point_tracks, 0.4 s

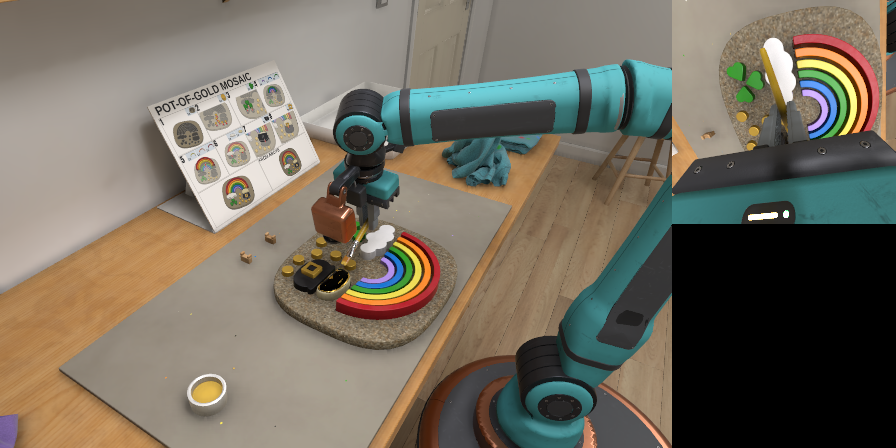R 63 -6 939, 10 70 70, 83 33 -45, 10. Camera 645, 2 -82 -57
0: (364.3, 171.6, 0.855)
1: (360.9, 217.4, 0.946)
2: (374.4, 222.6, 0.932)

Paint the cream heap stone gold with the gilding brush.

0: (364.3, 177.2, 0.860)
1: (361.8, 222.6, 0.951)
2: (373.5, 227.2, 0.939)
